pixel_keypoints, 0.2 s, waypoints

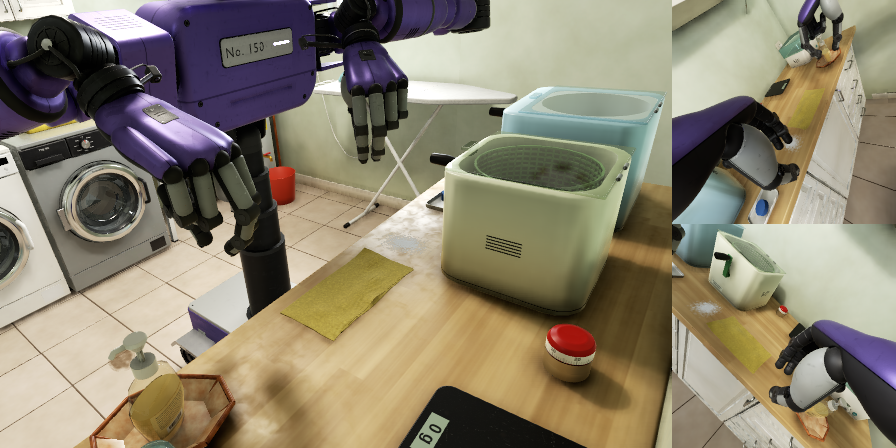R -189 18 728, 14 89 44, 90 8 -44, 43, tips 26 47 218, 41 117 219, 11 116 219, -17 70 116, -38 68 104. L 70 -178 1055, 10 93 37, -15 -35 92, 50, tips 26 -44 217, 42 -120 219, 11 -120 219, -17 -70 116, -38 -68 104. Camera 515, -7 -88 -47

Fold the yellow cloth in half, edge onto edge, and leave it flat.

done
